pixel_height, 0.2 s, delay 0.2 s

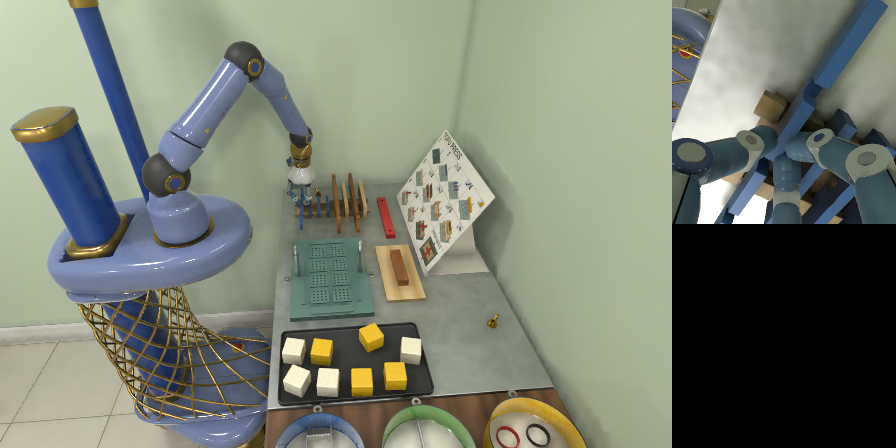R -137 782 1172, -5 100 0, 100 5 6, 5, tips 0 -13 147, 6 6 145, -7 6 145. Base. Camera 817, -1 60 80, 100 2 0

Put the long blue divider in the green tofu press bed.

R302199042500500500495t500514493i489491491m512491492 B500500500
